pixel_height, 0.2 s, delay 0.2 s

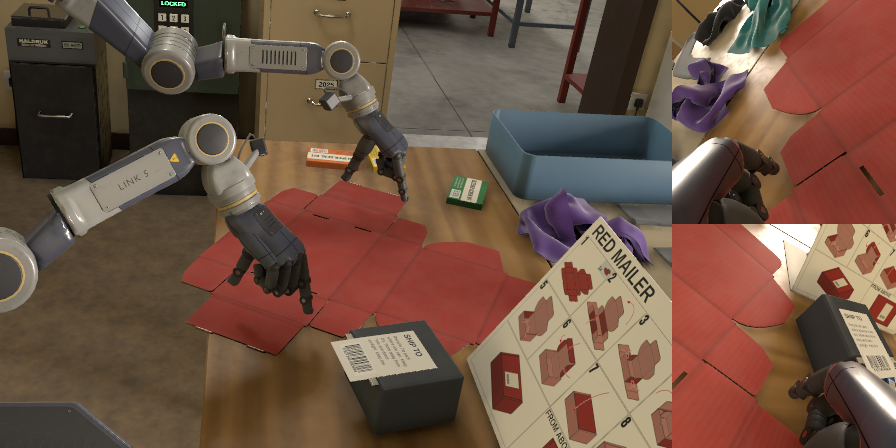R -37 618 896, -7 100 2, 92 7 -39, 72, tips 15 -12 123, 15 105 124, 6 44 74, -10 40 67, -21 39 60. L 129 618 1267, -7 100 3, -92 -7 39, 72, tips 15 12 123, 15 -106 124, 6 -44 74, -10 -40 66, -21 -39 60. Base. Camera 675, 4 49 87, 100 -9 0

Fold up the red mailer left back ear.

R275290054501502499499t500500500i500500500m500500500r500500500l500500501 L376185054499502499500t500500500i500500500m500500500r500500500l500500500 B500500500
